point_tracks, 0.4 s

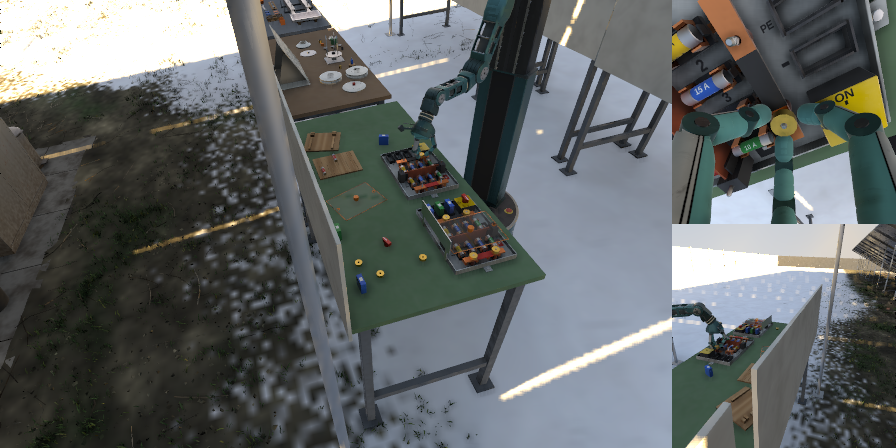R 371 -307 1706, 9 72 69, 68 -55 49, 27, tips 0 -22 151, 20 12 152, -17 10 150. Base. Camera 1890, -9 -72 -69
0: (422.1, 127.9, 1.623)
1: (417.3, 154.9, 1.694)
2: (423.4, 149.8, 1.717)
3: (0.000, -0.022, 0.151)
4: (0.020, 0.012, 0.152)
5: (-0.017, 0.010, 0.150)
base: (0.000, 0.000, 0.000)

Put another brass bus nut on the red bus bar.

0: (425.5, 119.2, 1.578)
1: (420.3, 147.6, 1.648)
2: (426.1, 142.0, 1.674)
3: (0.000, -0.023, 0.152)
4: (0.021, 0.012, 0.152)
5: (-0.019, 0.011, 0.151)
